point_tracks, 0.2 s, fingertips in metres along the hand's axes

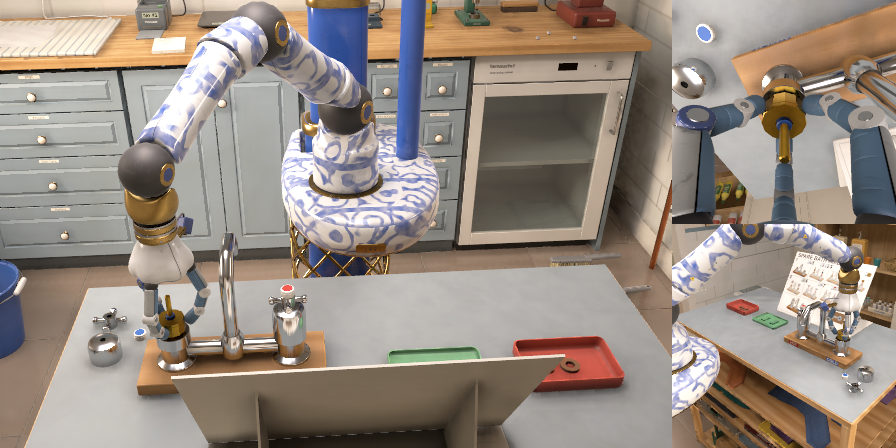R -252 145 1078, 1 87 50, 73 33 -59, 40, tips 0 -28 146, 24 14 146, -24 14 146. Base. Camera 1616, -1 -86 -51
0: (158.9, 251.6, 1.018)
1: (158.1, 310.1, 1.096)
2: (181.5, 326.4, 1.060)
3 thumb: (0.000, -0.028, 0.146)
4 index: (0.024, 0.014, 0.146)
5 middle: (-0.024, 0.014, 0.146)
base: (0.000, 0.000, 0.000)

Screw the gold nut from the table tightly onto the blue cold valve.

0: (158.9, 251.6, 1.018)
1: (152.5, 313.9, 1.087)
2: (186.8, 322.2, 1.069)
3 thumb: (0.000, -0.027, 0.146)
5 middle: (-0.024, 0.015, 0.146)
